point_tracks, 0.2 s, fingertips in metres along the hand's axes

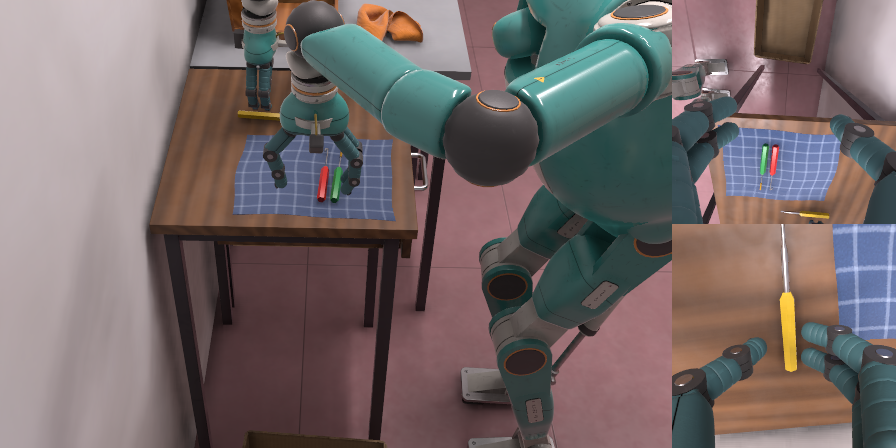R -134 -238 1553, -1 72 69, -12 68 -72, 27, tips 0 -23 145, 12 22 146, -12 22 146. L -31 -63 1176, -2 73 68, -100 -2 -2, 75, tips 0 47 145, 12 -45 147, -12 -45 147. Base. Camera 1693, 2 -73 -68
0: (259.4, 38.1, 1.470)
1: (264.9, 87.5, 1.570)
2: (260.2, 102.1, 1.536)
3 thumb: (0.000, -0.023, 0.145)
4 index: (0.012, 0.022, 0.146)
5 middle: (-0.012, 0.022, 0.146)
10: (313.5, 107.6, 1.095)
11: (279.4, 177.7, 1.175)
12: (346.8, 178.8, 1.177)
13 thumb: (0.000, 0.047, 0.145)
14 index: (0.012, -0.045, 0.147)
15 middle: (-0.012, -0.045, 0.147)
base: (0.000, 0.000, 0.000)

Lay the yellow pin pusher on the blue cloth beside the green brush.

0: (259.9, 48.0, 1.480)
1: (265.1, 96.4, 1.580)
2: (260.8, 111.2, 1.546)
10: (313.4, 107.9, 1.095)
11: (279.4, 177.9, 1.176)
12: (346.6, 179.0, 1.177)
13 thumb: (0.000, 0.046, 0.145)
14 index: (0.012, -0.046, 0.147)
15 middle: (-0.012, -0.046, 0.147)
